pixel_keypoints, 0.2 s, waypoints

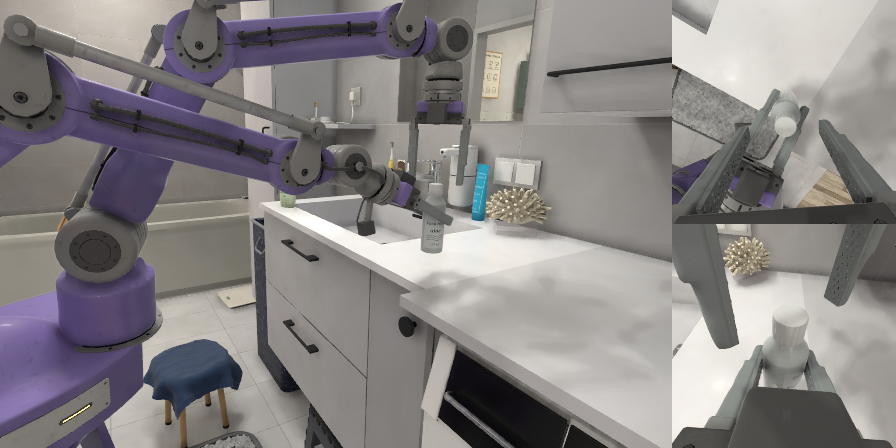R 199 -14 778, 78 35 53, 48 22 -85, 41. L 190 -89 754, -2 97 24, 90 12 -41, 79. Camera 283, 1 -97 -24

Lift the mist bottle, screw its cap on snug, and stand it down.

R556476509589503506608512513 L592319501614419500561413503
